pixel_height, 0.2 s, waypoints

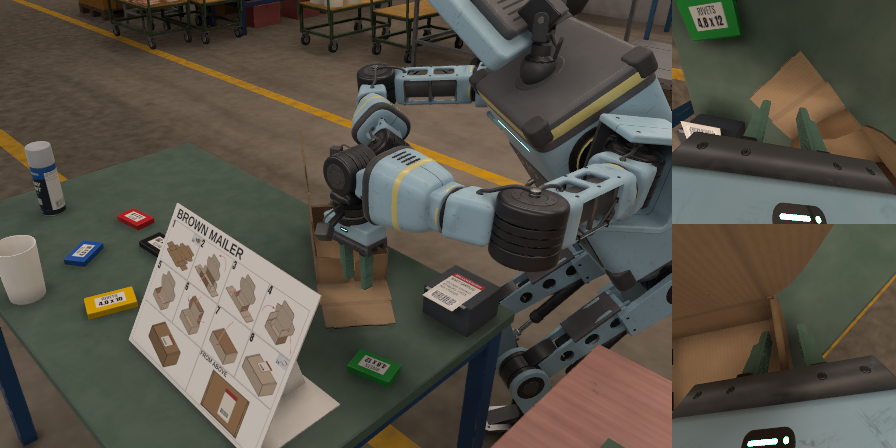R -17 693 1225, -62 78 -6, -11 -2 99, 36. L 38 644 926, 6 100 -4, -65 7 76, 37. Base. Camera 727, 0 50 87, 100 0 0

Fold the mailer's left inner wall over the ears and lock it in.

R327218034 L357285071500519501499 B500500500
